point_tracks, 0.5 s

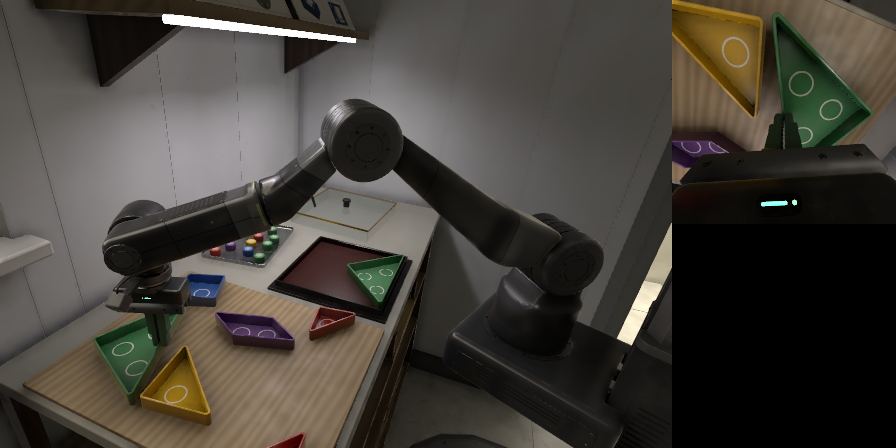R -320 209 695, -6 90 42, -100 -5 -3, 3. Base. Camera 548, 6 -91 -42
0: (150.6, 281.9, 0.644)
1: (166.8, 337.1, 0.696)
2: (154.0, 336.7, 0.695)
base: (0.000, 0.000, 0.000)

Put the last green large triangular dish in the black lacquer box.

0: (191.3, 242.0, 0.660)
1: (202.4, 300.3, 0.706)
2: (193.7, 297.4, 0.713)
